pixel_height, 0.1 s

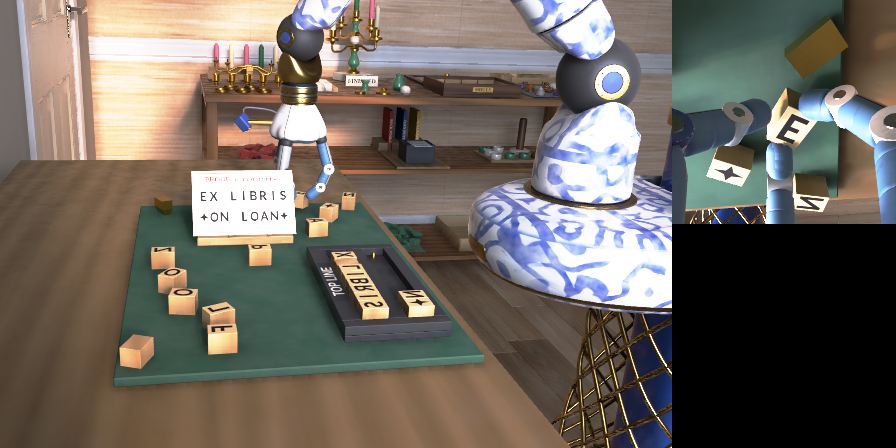R -51 333 1164, 0 100 1, 42 -1 91, 25, tips 0 -18 143, 20 7 145, -21 9 145. Base. Camera 377, 1 32 95, 100 -5 0

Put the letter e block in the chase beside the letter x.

R296177066500500500485t500500500i490498496m509499497 B500500500
